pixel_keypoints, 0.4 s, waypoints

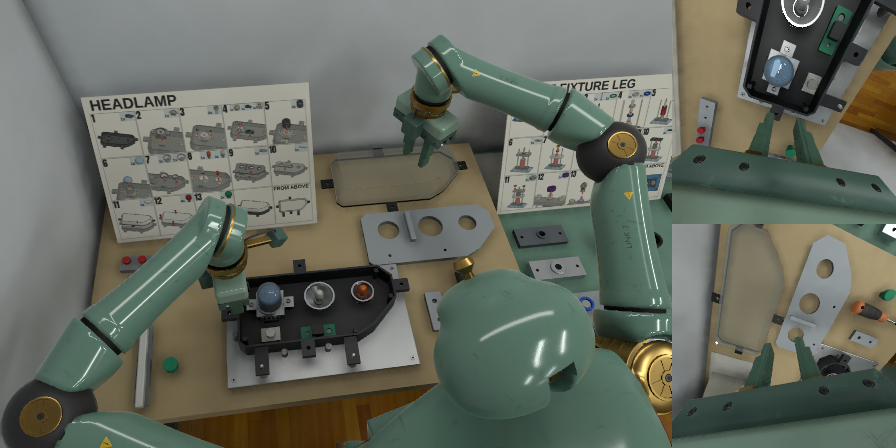R 155 -135 969, -4 57 82, 66 64 -40, 30. L -172 127 855, -5 58 82, 25 80 -55, 28. Base. Camera 902, 4 -57 -82

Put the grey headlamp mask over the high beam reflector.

R588354529576405530578433522 L338574497363638504343613491
